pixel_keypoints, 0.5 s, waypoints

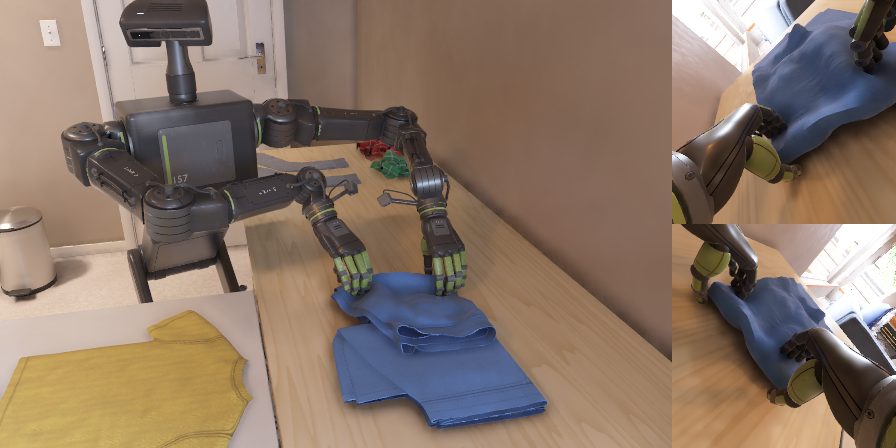R 33 120 1203, 9 94 31, 60 20 -77, 60, tips 15 9 125, 21 84 125, 4 84 126, -13 85 122, -28 87 109. L 212 125 1234, 4 94 33, -19 -32 93, 61, tips 15 -9 125, 21 -85 125, 4 -85 125, -12 -85 122, -27 -87 109. Base. Camera 1423, -2 -91 -41

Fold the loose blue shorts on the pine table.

R514512504506584506533600504t500500500i500500500m500501499r500500500l500500500 L599509501591577499603599504t501498500i500501501m500500500r500500500l500500500 B500500500
